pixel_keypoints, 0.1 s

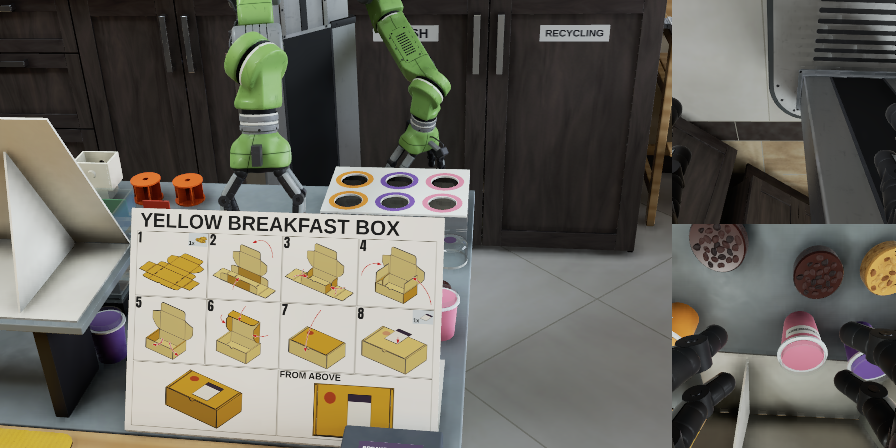R -112 4 1388, 3 97 23, 100 -2 -5, 72, tips 19 -44 147, 18 44 147, -18 43 147, -18 -43 147. L 187 -118 2152, -9 74 66, -82 32 -47, 126, tips 18 74 147, 18 -74 147, -18 -74 147, -18 74 147. Base. Camera 1604, -5 -87 -50

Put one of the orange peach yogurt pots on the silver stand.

R395410496367522497427524491t500500500i500500500m500500500r500500500 L583367500 B500500500
